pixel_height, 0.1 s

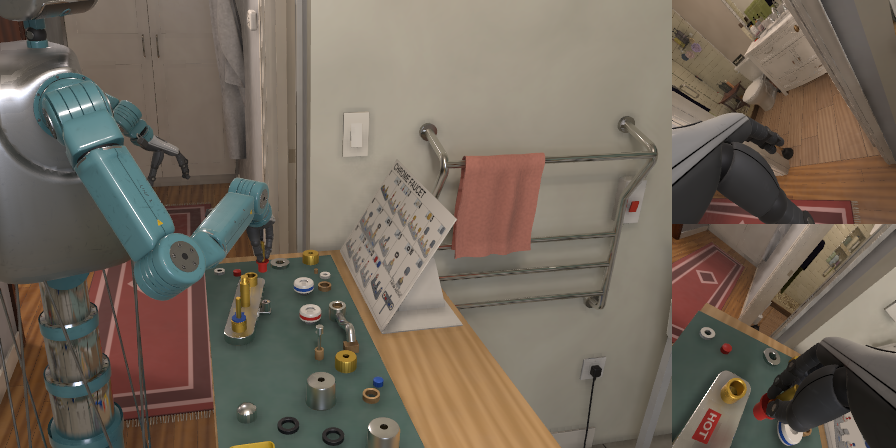R -159 656 1352, 2 100 6, 20 -6 98, 1, tips 16 38 124, 24 53 125, 6 55 125. L -467 617 1753, 0 100 0, -71 0 -71, 96, tips 15 12 123, 21 -106 124, 4 -106 125. Base. Camera 780, 1 39 92, 100 -2 0

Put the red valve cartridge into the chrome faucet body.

R255249122500494500499t500509497i499495498m500494497 L167178162 B500500500
